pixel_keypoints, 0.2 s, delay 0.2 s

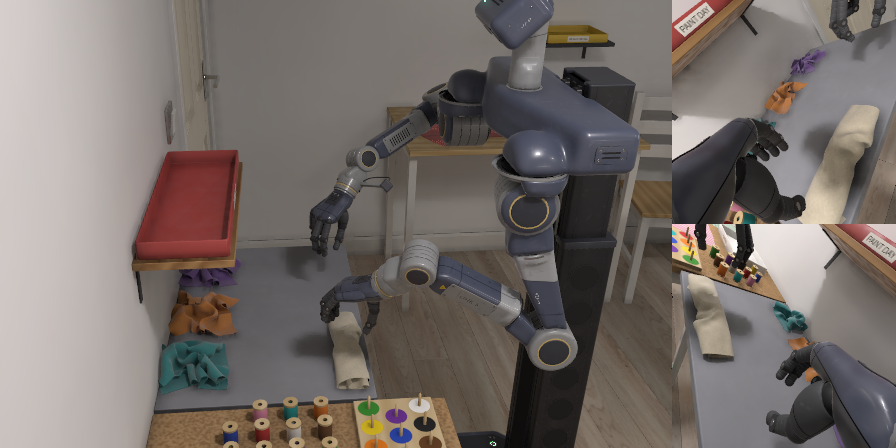R -16 58 1729, -11 94 32, -63 18 -76, 40, tips 14 19 124, 24 74 125, 6 74 125, -10 40 66, -22 39 60. L 30 197 1437, -16 84 52, 85 38 -36, 60, tips 15 -10 124, 21 -84 125, 4 -85 126, -13 -85 121, -27 -87 109. Base. Camera 942, 0 -90 -44

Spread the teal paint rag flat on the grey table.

R498465500501530502484537498t500500500i500500500m500500500r500500500l500500499 L524572500529654501498631499t555445478i504453483m500456494r498473497l494486494 B500500500
